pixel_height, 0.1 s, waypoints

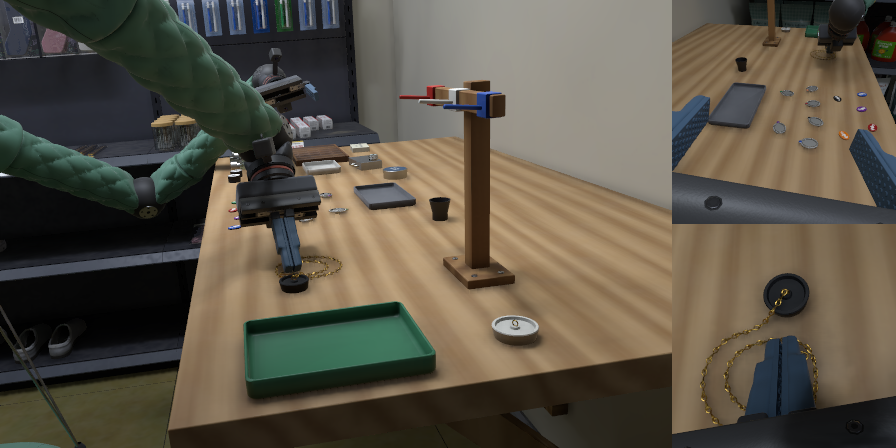R -78 264 755, 19 72 -67, -96 -2 -29, 1. L -111 102 1379, 31 21 -93, -94 21 -26, 110. Camera 281, -2 27 96, 100 7 0

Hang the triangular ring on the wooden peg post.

R290259021491499504503 L290102180500500500500
